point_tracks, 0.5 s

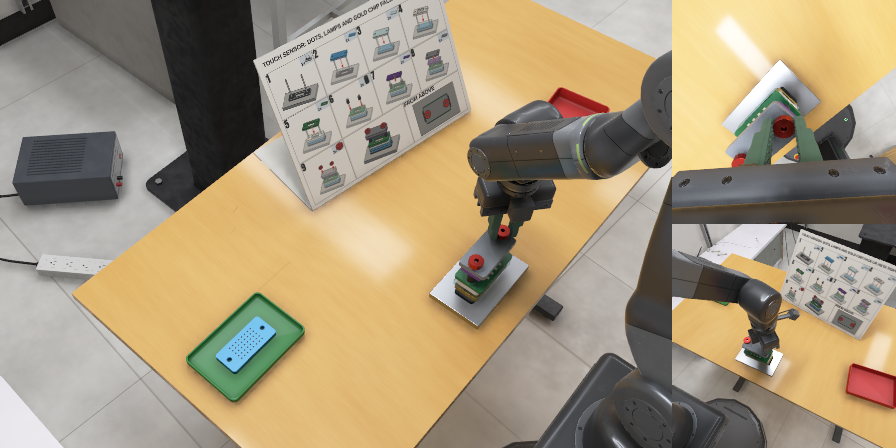R 274 9 1201, 0 61 79, 99 -12 9, 23. Base. Camera 1863, 0 -60 -80
0: (516.4, 180.8, 1.106)
1: (489.3, 230.3, 1.199)
2: (514.8, 227.0, 1.203)
base: (0.000, 0.000, 0.000)

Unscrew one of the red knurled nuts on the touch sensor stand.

0: (516.7, 180.9, 1.106)
1: (485.2, 230.7, 1.199)
2: (519.6, 226.3, 1.204)
